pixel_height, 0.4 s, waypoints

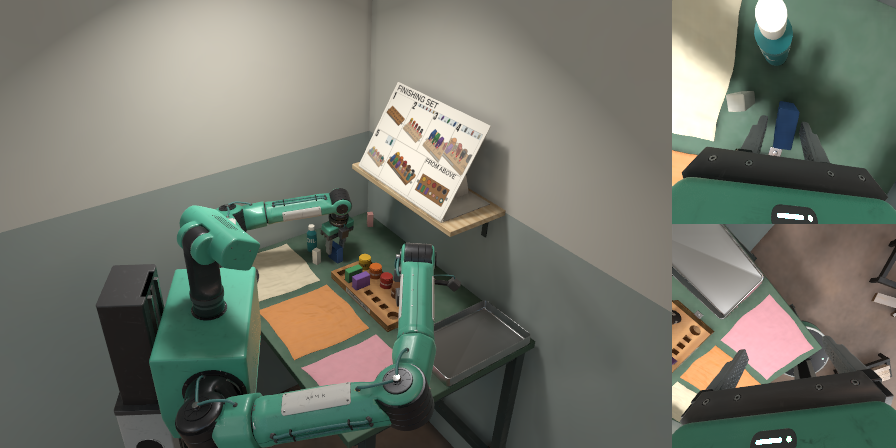R 181 1054 1172, 0 100 0, 5 0 -100, 110. L -15 1268 1828, -9 99 13, 79 -1 62, 47. Base. Camera 1321, -1 54 84, 100 1 0

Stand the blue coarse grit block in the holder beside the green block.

R411325267500500500500 L334249040500500500500
